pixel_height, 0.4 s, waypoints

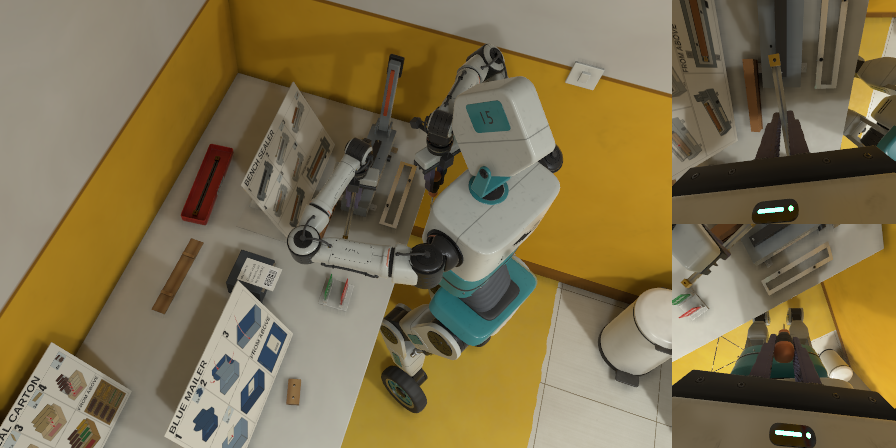R 339 1489 996, 10 99 -3, 81 -6 58, 29. L 117 1647 1023, 0 100 -1, 98 0 -19, 13. Base. Camera 1788, 3 87 50, 100 -4 0

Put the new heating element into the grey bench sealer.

R433182298500500500472 L367166135501513500496 B500500500
